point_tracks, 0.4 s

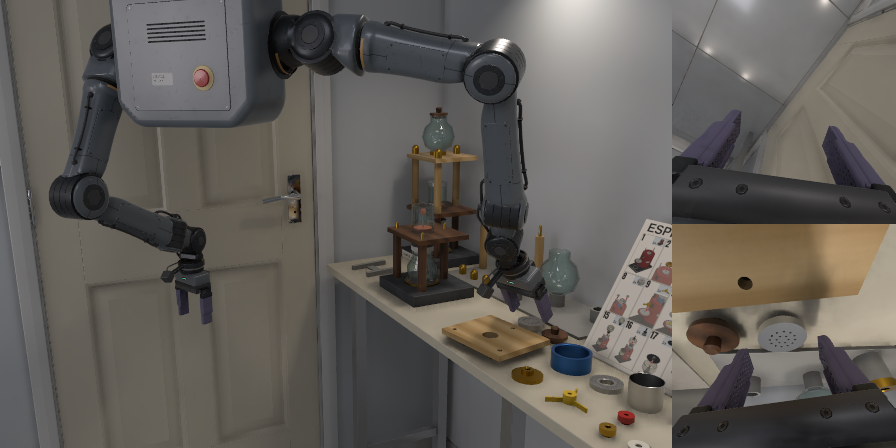R 435 192 1409, 41 77 49, -61 -17 77, 75. L -381 244 1699, 2 97 22, -74 -14 66, 94. Base. Camera 1357, -2 -97 -22
0: (514.5, 269.4, 1.350)
1: (547.5, 314.4, 1.372)
2: (511.5, 302.9, 1.445)
10: (190.9, 270.8, 1.673)
11: (181.8, 308.5, 1.737)
12: (206.8, 318.3, 1.662)
base: (0.000, 0.000, 0.000)

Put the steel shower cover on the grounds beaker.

0: (517.6, 277.9, 1.362)
1: (550.4, 322.3, 1.384)
2: (514.5, 310.6, 1.458)
10: (190.9, 270.8, 1.673)
11: (181.7, 308.5, 1.737)
12: (206.8, 318.3, 1.662)
